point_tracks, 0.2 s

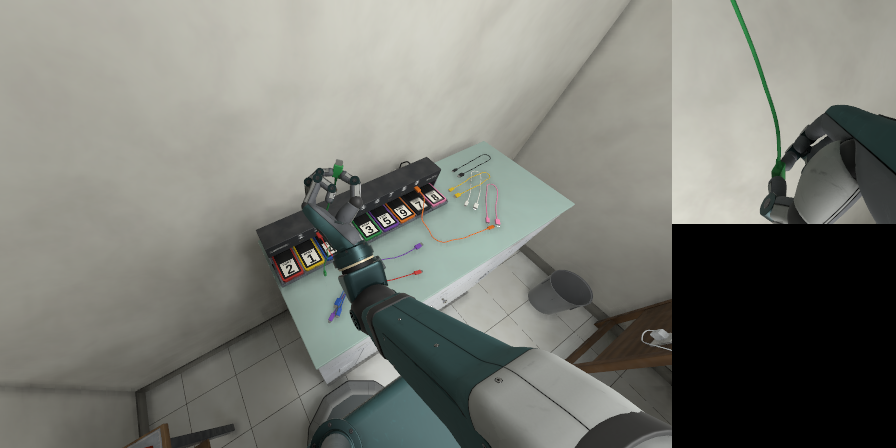R 2 -95 424, 23 -97 6, -96 -22 16, 5, tips 19 32 107, 18 58 109, 6 46 62. Base. Head 60 55. Camera 784, 0 -57 -82
0: (319.1, 235.7, 0.416)
1: (343.1, 168.0, 0.422)
2: (329.0, 165.3, 0.426)
3: (0.019, 0.032, 0.107)
4: (0.018, 0.058, 0.109)
5: (0.006, 0.046, 0.062)
base: (0.000, 0.000, 0.000)
head: (1.049, 0.960)

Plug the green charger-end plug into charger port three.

0: (318.9, 230.4, 0.402)
1: (342.5, 159.7, 0.406)
2: (330.7, 157.4, 0.409)
3: (0.019, 0.043, 0.101)
4: (0.021, 0.046, 0.102)
